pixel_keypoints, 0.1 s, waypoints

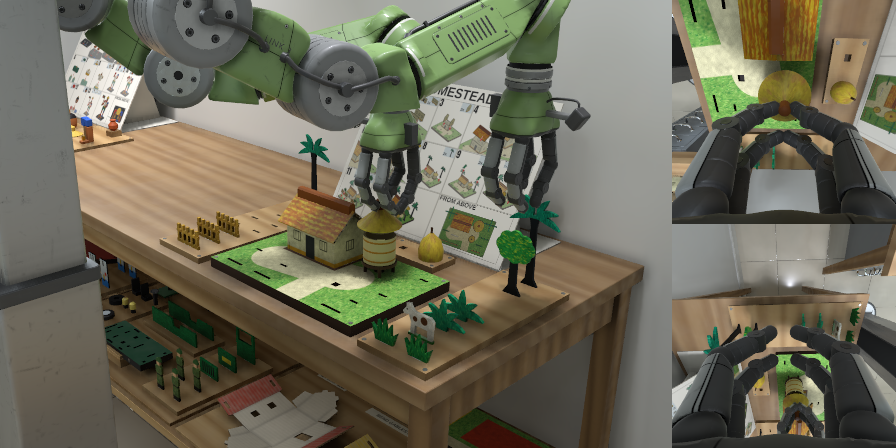R 249 -37 1078, 0 94 35, -73 24 -64, 13, tips 19 -14 147, 18 15 147, -18 15 147, -18 -15 146. L 82 -32 1228, 0 94 35, 73 -24 64, 7, tips 19 12 147, 18 -11 147, -18 -6 146, -18 5 145. Base. Camera 535, 0 -93 -35

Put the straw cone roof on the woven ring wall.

R687329499686455498673462501i500500500m500500500r500500500 L553360501556469499547474503t500486493i500522490m500517491r500483491 B500500500
